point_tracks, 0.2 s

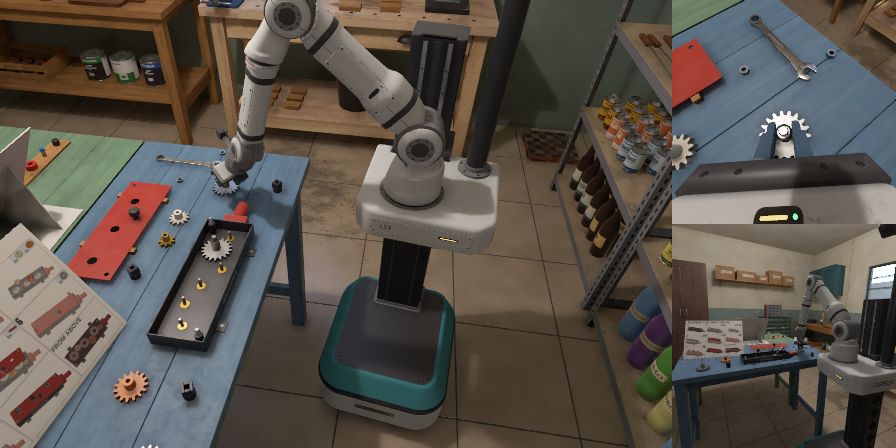R -325 -128 1393, -46 27 85, 68 -51 53, 21. Base. Camera 898, 1 -73 -68
0: (235.0, 163.3, 1.292)
1: (217.7, 182.2, 1.382)
2: (229.0, 175.7, 1.404)
base: (0.000, 0.000, 0.000)

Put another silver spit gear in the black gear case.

0: (233.4, 152.2, 1.266)
1: (217.5, 171.1, 1.360)
2: (225.7, 166.7, 1.375)
